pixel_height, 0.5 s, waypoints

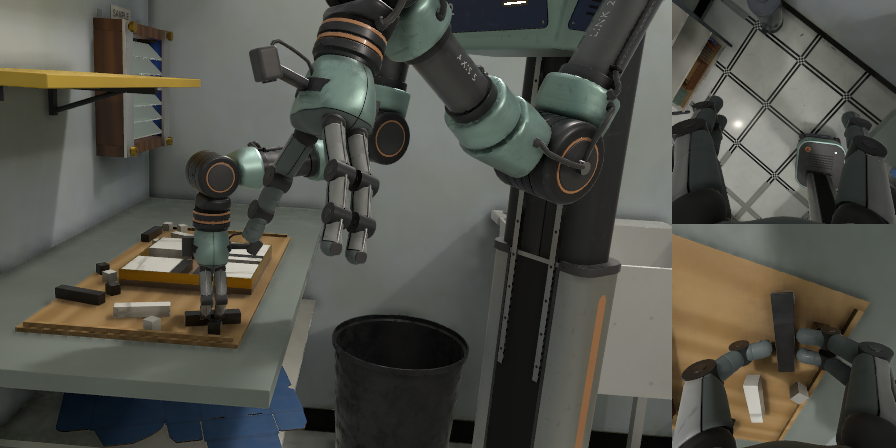R -187 385 964, 0 100 0, 29 0 -96, 24, tips 0 -21 130, 12 20 131, -12 20 131. L -26 121 491, -22 92 -32, -55 16 82, 126, tips 0 75 145, 12 -74 147, -12 -74 147. Base. Camera 410, 1 22 97, 100 -6 0

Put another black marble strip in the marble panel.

R209313024500500500489t500505500i500495500m500494500 L294232289500500500500 B500499500
